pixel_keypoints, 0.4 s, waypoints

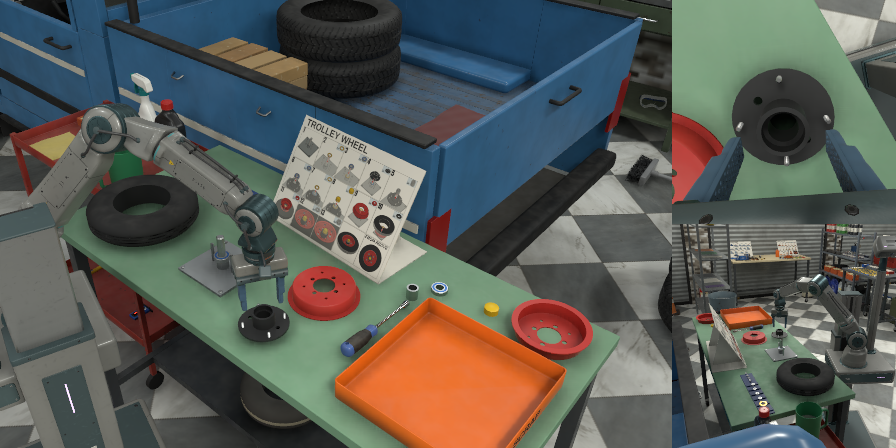R -162 167 1462, -1 83 56, -95 17 -28, 70. Base. Camera 1939, 1 -82 -57

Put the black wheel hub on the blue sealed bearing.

R424568514446625514407637514 B500500500
